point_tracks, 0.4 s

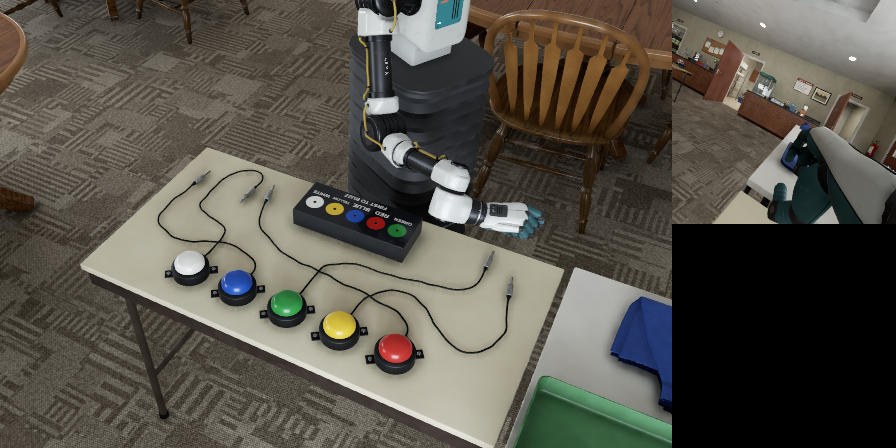R 459 18 1694, 63 52 58, 76 -26 -60, 18, tips 17 24 106, 17 70 108, 6 44 75, -10 40 66, -22 39 60. Base. Camera 1315, 0 -73 -68
0: (503.0, 203.5, 1.625)
1: (520.7, 232.5, 1.706)
2: (535.4, 228.4, 1.683)
3: (0.017, 0.024, 0.106)
4: (0.017, 0.070, 0.108)
5: (0.006, 0.044, 0.075)
6: (-0.010, 0.040, 0.066)
7: (-0.022, 0.039, 0.060)
base: (0.000, 0.000, 0.000)

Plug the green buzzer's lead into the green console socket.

0: (501.5, 209.1, 1.619)
1: (507.4, 229.8, 1.724)
2: (523.1, 229.5, 1.705)
3: (0.018, 0.024, 0.106)
5: (0.006, 0.043, 0.075)
6: (-0.010, 0.040, 0.065)
